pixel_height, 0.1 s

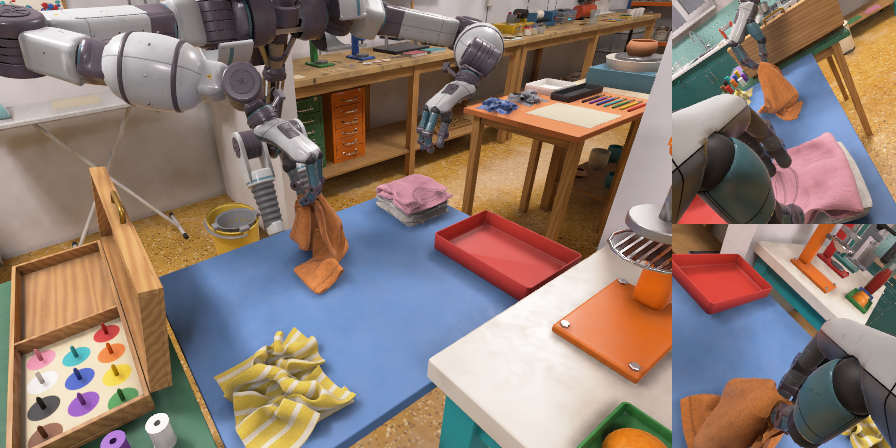R -88 407 810, 1 100 0, 81 -1 -59, 0, tips 23 51 151, 28 72 155, 6 68 153. L 253 409 1100, -12 99 -7, 72 13 68, 44, tips 21 -26 153, 30 -90 155, 6 -91 155. Base. Camera 585, -2 51 86, 100 5 0

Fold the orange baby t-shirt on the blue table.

R307181207496495499500t503530486i501476490m500491496 L432142176500500500501t500500500i500500500m500500500
